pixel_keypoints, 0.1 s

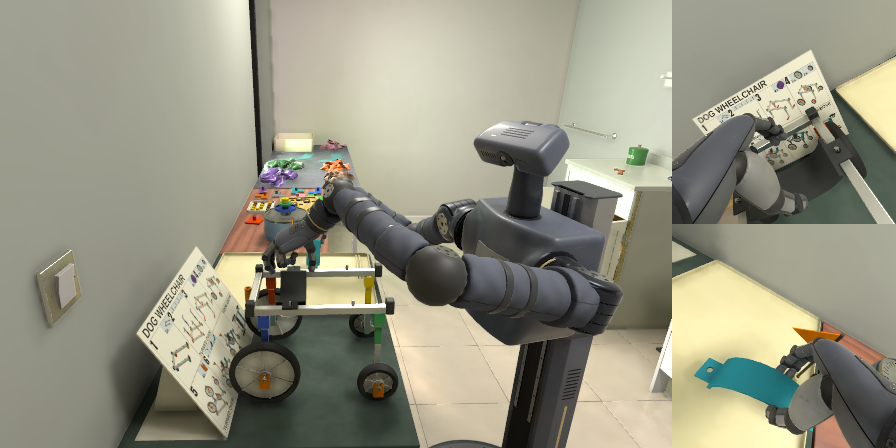R -81 59 1603, -2 99 16, -100 -2 0, 42, tips 15 17 124, 24 73 125, 7 74 125, -10 41 57, -22 41 52. L -104 101 1035, -4 86 52, 100 1 6, 76, tips 15 -1 124, 24 -92 125, 6 -92 125, -10 -40 66, -22 -39 59. Base. Camera 1523, 1 -94 -35

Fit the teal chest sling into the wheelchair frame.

R477473499483522498470521498t503523495i498488498m499489497r499500500l500500500 L455497498475562499437562500t500497500i500503500m500502500r500500500l500500500 B500500500
